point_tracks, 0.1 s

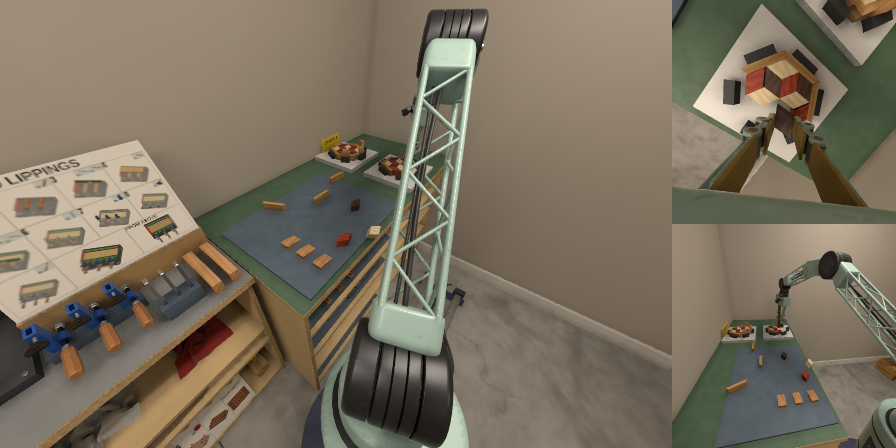R 385 -370 1152, 3 64 77, 15 -77 63, 35. Base. Head -52 41. Camera 601, 0 -75 -66
0: (415.7, 128.5, 1.059)
1: (410.2, 154.0, 1.134)
2: (409.5, 148.0, 1.169)
base: (0.000, 0.000, 0.000)
head: (-0.905, 0.716)

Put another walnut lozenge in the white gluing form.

0: (415.6, 129.6, 1.062)
1: (410.1, 154.6, 1.139)
2: (409.5, 149.2, 1.170)
